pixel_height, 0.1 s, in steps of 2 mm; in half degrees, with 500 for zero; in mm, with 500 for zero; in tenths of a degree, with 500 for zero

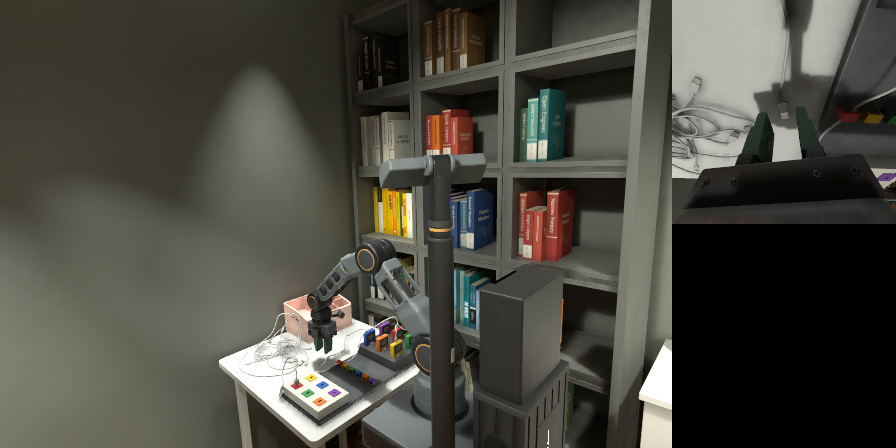R -90 703 1309, 0 100 0, 83 -1 -56, 30. Base. Camera 762, -1 18 98, 100 6 0

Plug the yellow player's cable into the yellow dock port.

R322350022500500501500 B500500500
